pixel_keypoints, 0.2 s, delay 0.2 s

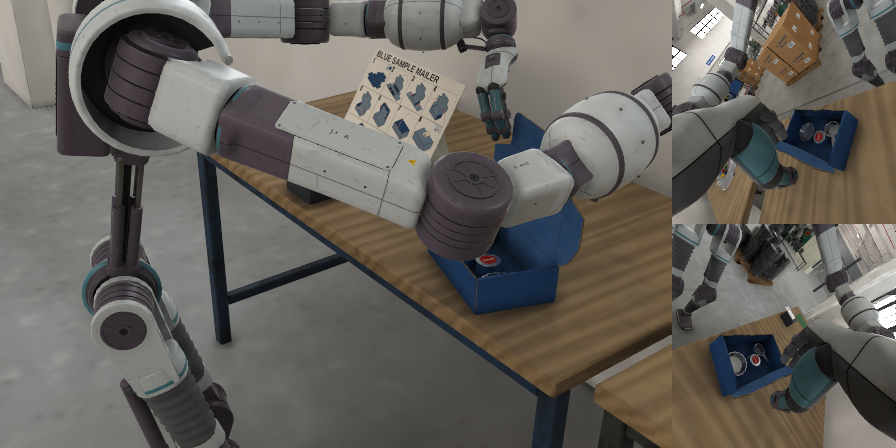R 445 -72 1553, 12 67 73, -80 -37 48, 55, tips 21 20 153, 30 96 154, 6 96 154. L 364 -213 1825, 28 93 23, 39 -33 86, 55, tips 22 -20 153, 30 -96 155, 6 -96 154. Base. Camera 1741, -2 -88 -47

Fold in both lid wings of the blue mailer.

R736404515748483514715462513t500500501i500499500m500500500 L648305508665376510659389507t500500500m500500500 B500500500
